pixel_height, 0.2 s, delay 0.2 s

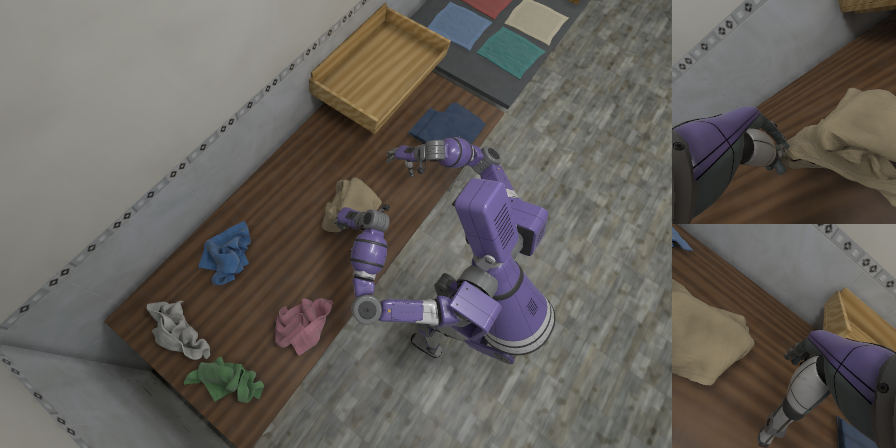R 292 1415 891, 0 100 0, -80 0 60, 96, tips 15 -12 123, 21 106 124, 4 106 125, -13 107 122. L 73 1409 631, -3 100 2, 83 3 -56, 0, tips 17 -64 117, 21 -70 124, 5 -41 121, -12 -56 122. Base. Camera 1583, 2 91 41, 100 -2 0

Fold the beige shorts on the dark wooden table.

R399166167 L346212249513516516500t501491494i499511497m500501500r500500500 B500500500
